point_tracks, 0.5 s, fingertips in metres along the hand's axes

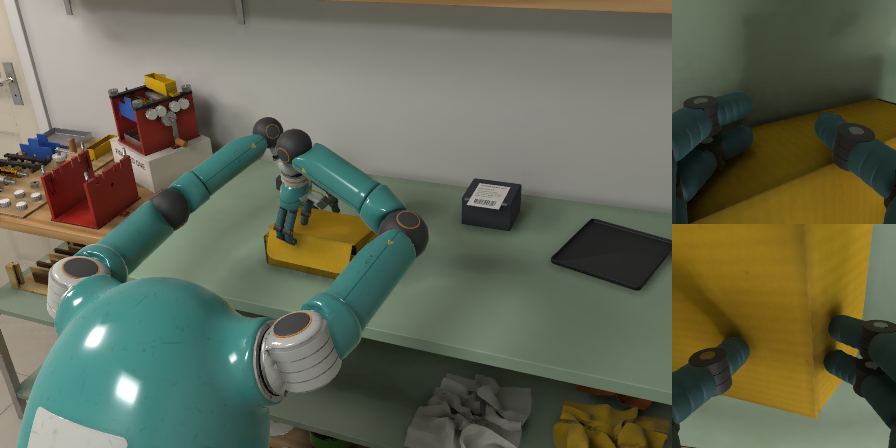R -86 9 1699, -1 70 72, -50 62 -61, 45, tips 0 -30 145, 12 34 147, -12 32 146. L -23 -31 1842, 58 77 26, 69 -30 -66, 36, tips 0 27 145, 12 -26 147, -12 -26 147. Base. Camera 942, -7 -87 -49
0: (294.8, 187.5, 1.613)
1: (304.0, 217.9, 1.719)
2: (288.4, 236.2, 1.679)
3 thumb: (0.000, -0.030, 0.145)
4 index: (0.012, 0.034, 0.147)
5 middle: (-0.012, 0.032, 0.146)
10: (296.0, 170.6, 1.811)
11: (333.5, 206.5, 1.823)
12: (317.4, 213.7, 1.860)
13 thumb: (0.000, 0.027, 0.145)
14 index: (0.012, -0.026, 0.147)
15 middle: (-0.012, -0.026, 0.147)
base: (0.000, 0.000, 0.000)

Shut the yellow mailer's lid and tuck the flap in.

0: (302.6, 186.2, 1.635)
1: (303.8, 225.9, 1.725)
2: (289.7, 237.9, 1.680)
3 thumb: (0.000, -0.031, 0.145)
4 index: (0.012, 0.029, 0.147)
5 middle: (-0.012, 0.029, 0.147)
10: (296.2, 170.9, 1.810)
11: (333.8, 206.6, 1.823)
12: (317.7, 213.8, 1.860)
14 index: (0.012, -0.027, 0.146)
15 middle: (-0.012, -0.025, 0.146)
